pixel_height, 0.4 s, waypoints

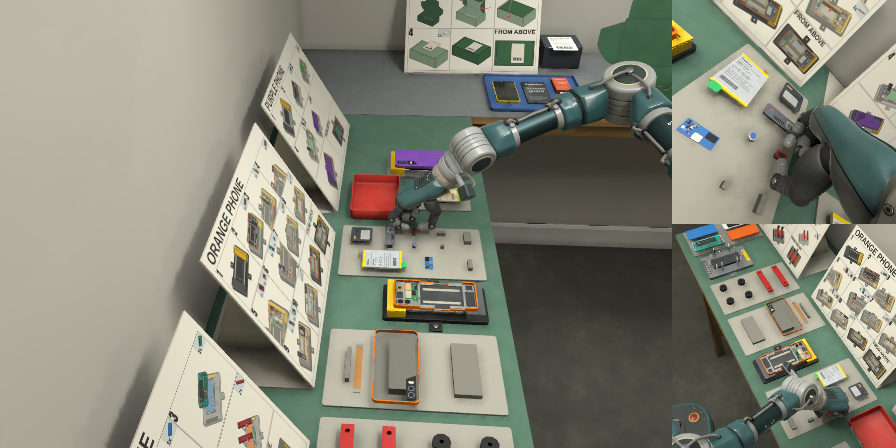R 149 824 1103, 0 100 7, -100 -1 6, 7, tips 17 31 107, 18 63 108, 7 44 74, -10 40 66, -21 39 60. Base. Camera 833, -1 59 81, 100 2 0

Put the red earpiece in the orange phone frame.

R412231006500500500499t500502500i500497500m500500499l500499499 B500500500
